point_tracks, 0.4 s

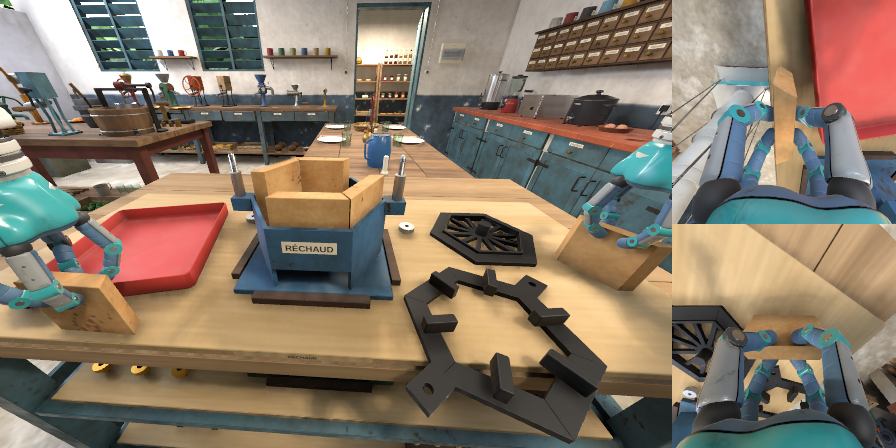R 408 14 325, 0 85 53, -32 50 -80, 24, tips 0 -19 121, 20 0 121, 0 18 121, -18 0 121. L -289 71 247, 0 86 52, -66 -39 64, 25, tips 0 20 120, 18 0 120, 0 -19 121, -19 0 121. Base. Head 6 32. Camera 271, 0 -85 -52
0: (683.9, 148.0, 0.262)
1: (606.0, 225.0, 0.343)
2: (627.3, 241.5, 0.307)
3: (0.000, -0.019, 0.121)
4: (0.020, 0.000, 0.121)
5: (0.000, 0.018, 0.121)
6: (-0.018, 0.000, 0.121)
10: (-14.3, 184.6, 0.185)
11: (74.9, 276.4, 0.262)
12: (71.5, 299.7, 0.233)
13: (0.000, 0.020, 0.120)
14: (0.018, 0.000, 0.120)
15: (0.000, -0.019, 0.121)
16: (-0.019, 0.000, 0.121)
base: (0.000, 0.000, 0.000)
head: (0.100, 0.551)

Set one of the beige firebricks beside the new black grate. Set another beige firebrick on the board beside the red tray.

0: (683.2, 151.7, 0.262)
1: (609.4, 230.6, 0.337)
2: (623.5, 241.7, 0.313)
3: (0.000, -0.003, 0.113)
4: (-0.009, 0.003, 0.102)
5: (0.002, -0.010, 0.102)
6: (0.008, 0.003, 0.104)
10: (-12.0, 182.6, 0.186)
11: (75.8, 278.3, 0.257)
12: (73.6, 293.8, 0.238)
13: (0.000, 0.007, 0.114)
14: (-0.007, -0.003, 0.104)
15: (-0.002, 0.008, 0.103)
16: (0.009, -0.003, 0.103)
